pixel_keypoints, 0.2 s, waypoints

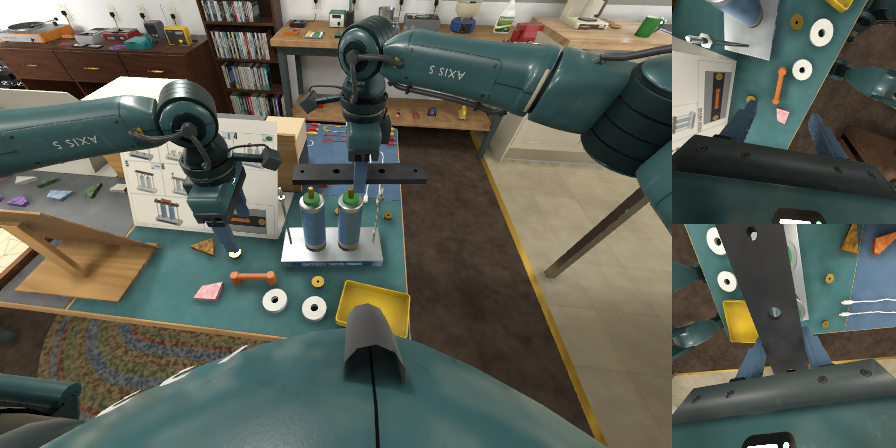R 42 -90 498, 0 65 76, -1 -76 65, 47. L -177 6 472, 0 66 76, 1 76 -66, 72. Base. Head 6 49. Camera 1376, 0 -66 -75

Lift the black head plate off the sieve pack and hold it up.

R560328471551438482548410469 L391404486406519488417461489 B500500500
